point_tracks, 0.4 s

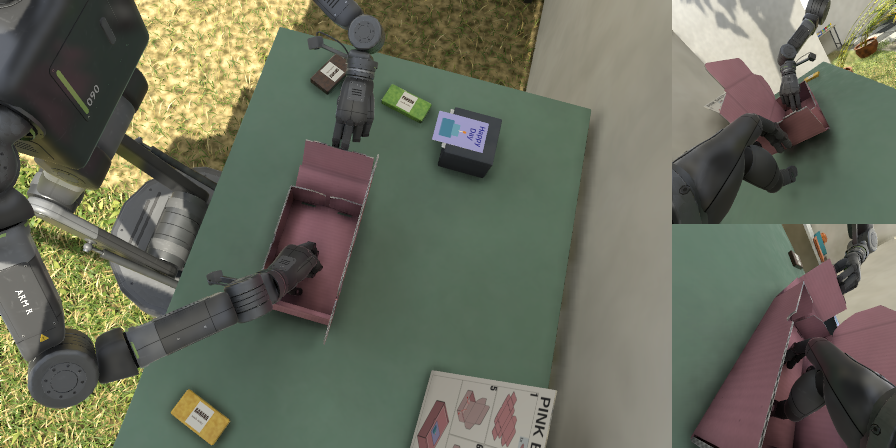R -68 107 1161, 31 38 87, 35 -90 27, 57, tips 13 11 125, 23 83 126, 7 84 125, -9 40 66, -21 39 60. L 11 -180 1185, -14 66 74, 9 -74 67, 27, tips 15 -25 124, 24 -67 125, 6 -68 125, -10 -40 66, -22 -39 59. Base. Camera 1153, 3 -33 -94
0: (279.9, 254.6, 1.057)
1: (296.0, 290.6, 1.150)
2: (309.2, 256.9, 1.171)
3: (0.013, 0.011, 0.125)
4: (0.023, 0.083, 0.126)
5: (0.007, 0.084, 0.125)
6: (-0.009, 0.040, 0.066)
7: (-0.021, 0.039, 0.060)
10: (348.8, 93.4, 1.096)
11: (341.0, 132.7, 1.201)
12: (339.1, 146.7, 1.169)
13: (0.015, -0.025, 0.124)
14: (0.024, -0.067, 0.125)
15: (0.006, -0.068, 0.125)
16: (-0.010, -0.040, 0.066)
17: (-0.022, -0.039, 0.059)
base: (0.000, 0.000, 0.000)

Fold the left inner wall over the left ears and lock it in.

0: (279.7, 257.9, 1.067)
1: (294.3, 295.5, 1.159)
2: (309.1, 257.8, 1.183)
3: (0.020, 0.002, 0.124)
4: (0.024, 0.085, 0.126)
5: (0.006, 0.084, 0.125)
10: (342.2, 119.7, 1.078)
11: (334.4, 160.8, 1.178)
12: (331.2, 174.5, 1.142)
13: (0.015, -0.025, 0.125)
14: (0.024, -0.068, 0.125)
15: (0.006, -0.069, 0.125)
16: (-0.010, -0.041, 0.066)
17: (-0.022, -0.039, 0.060)
